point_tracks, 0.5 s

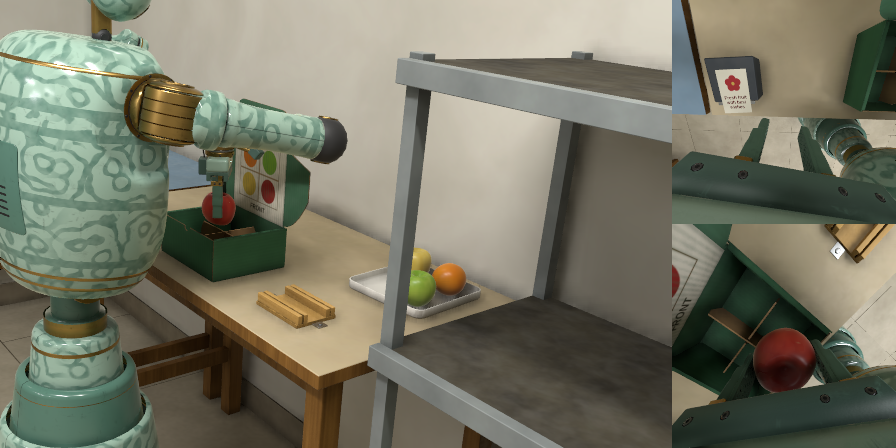R -261 -37 1783, -5 96 28, 4 29 -96, 72. L -515 -229 1998, -7 95 31, 47 30 -83, 41. Base. Camera 1472, 8 -95 -30
0: (218.8, 153.9, 1.749)
1: (220.5, 201.2, 1.827)
2: (216.3, 212.2, 1.739)
10: (129.3, 83.9, 1.961)
11: (133.2, 134.4, 1.973)
12: (126.8, 129.3, 2.024)
base: (0.000, 0.000, 0.000)

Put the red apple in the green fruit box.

0: (218.0, 183.0, 1.765)
1: (219.5, 229.0, 1.840)
2: (215.7, 240.5, 1.757)
10: (129.3, 83.9, 1.961)
11: (133.2, 134.4, 1.973)
12: (126.8, 129.4, 2.023)
